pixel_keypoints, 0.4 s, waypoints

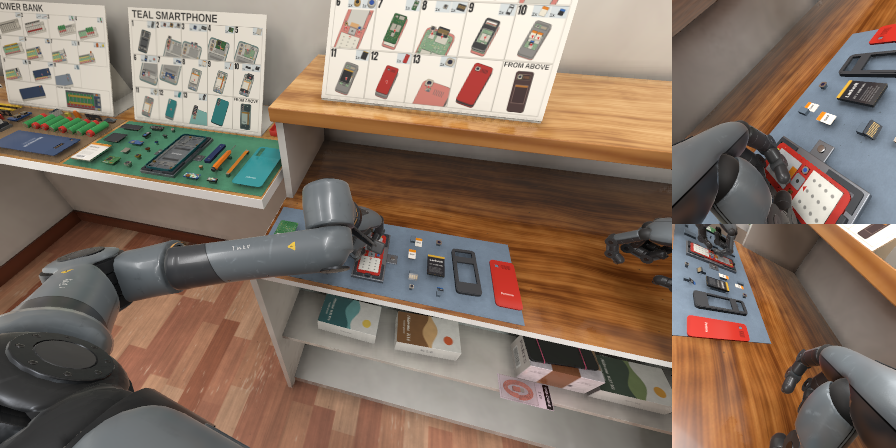R 521 82 515, 0 70 71, -52 -61 60, 25, tips 17 18 107, 27 75 109, 6 44 75, -13 40 66. L 60 57 634, 0 71 70, -56 58 -59, 0, tips 17 -35 108, 25 -58 110, 6 -44 74, -13 -40 66. Base. Camera 506, 0 -70 -71

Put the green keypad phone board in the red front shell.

R853496500814585497780554503t500500501i500500500m500500500r500500500 L521464486515533488520525487t500501500i500499500m500500500r500500500
